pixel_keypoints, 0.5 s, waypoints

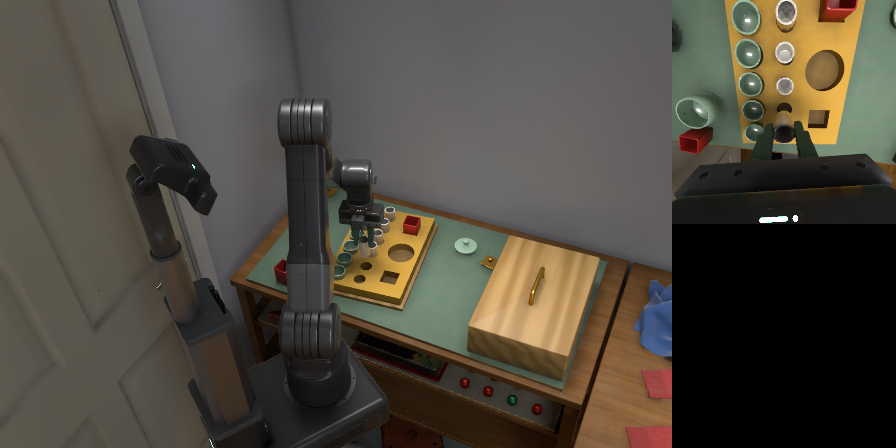R 74 45 1896, 9 74 66, 96 12 -26, 28. Base. Camera 1445, -9 -74 -66

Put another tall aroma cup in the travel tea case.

R525488512521536511535538512 B500500500
